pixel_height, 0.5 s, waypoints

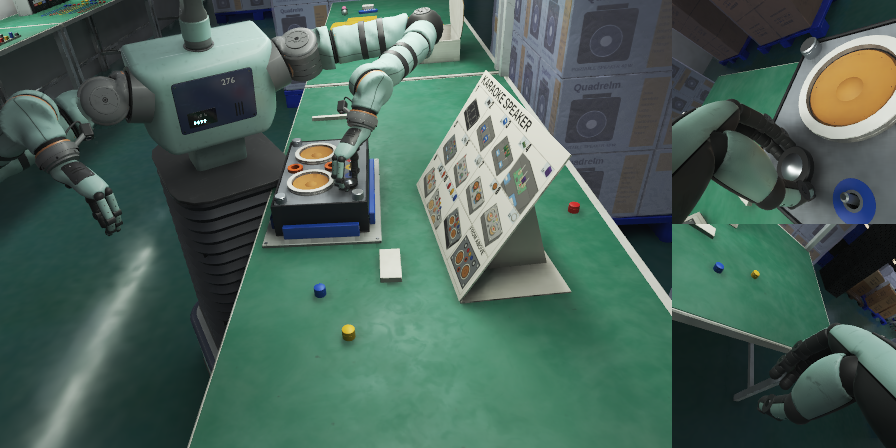R -423 430 717, 0 100 0, 79 0 -61, 17, tips 13 24 105, 18 54 106, 3 54 106. L -23 517 958, 1 100 -1, 55 0 83, 32, tips 12 -15 105, 18 -59 105, 4 -59 105. Base. Camera 612, -5 54 84, 100 9 0

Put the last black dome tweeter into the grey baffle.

R107223182500500500501t500500500i500500500m500500500 L347180095501500499506t500504500i500497500m500497500 B500500500
